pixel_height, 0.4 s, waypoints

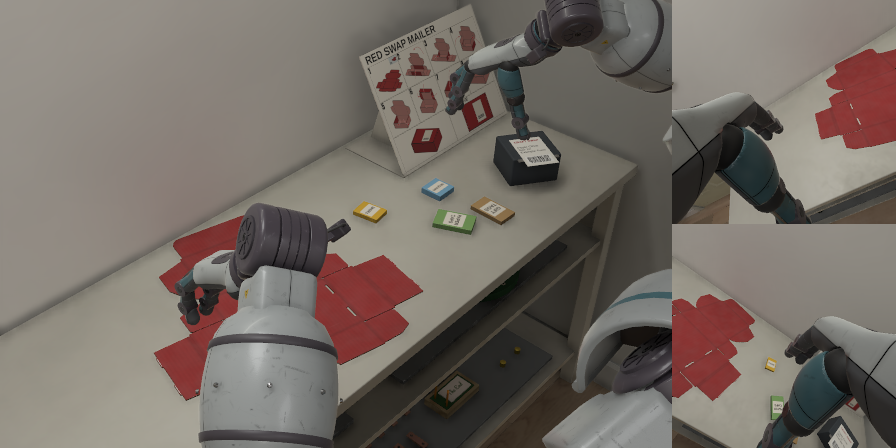R 266 768 1332, 0 100 0, -75 0 66, 119, tips 21 -14 152, 30 130 154, 6 130 155. L -134 818 847, 0 100 0, 75 0 -66, 119, tips 21 13 152, 30 -130 154, 6 -130 154. Base. Camera 1154, 0 60 80, 100 0 0

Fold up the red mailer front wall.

R487116386 L236330337 B494530476
